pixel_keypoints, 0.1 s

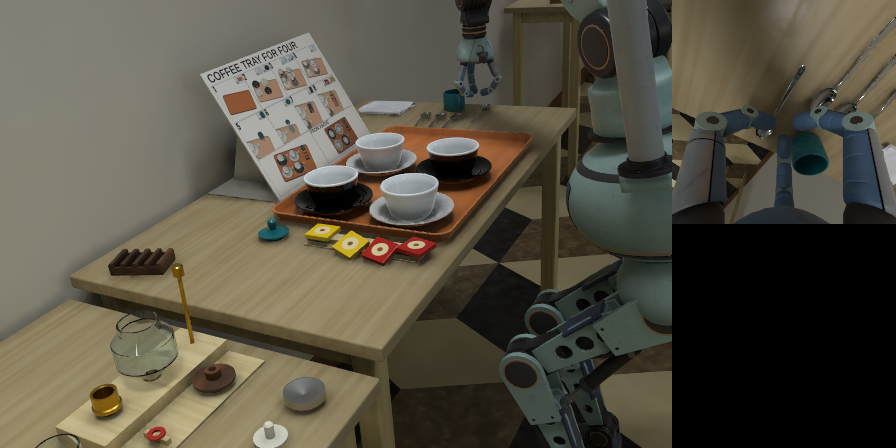R 364 -334 1817, 12 90 41, -89 -9 45, 22, tips 0 -19 133, 16 10 132, -16 10 133. Base. Camera 1305, -11 -90 -41

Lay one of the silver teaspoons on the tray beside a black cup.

R638237502648306501629306503t500500499i500500500m499501500 B500500500
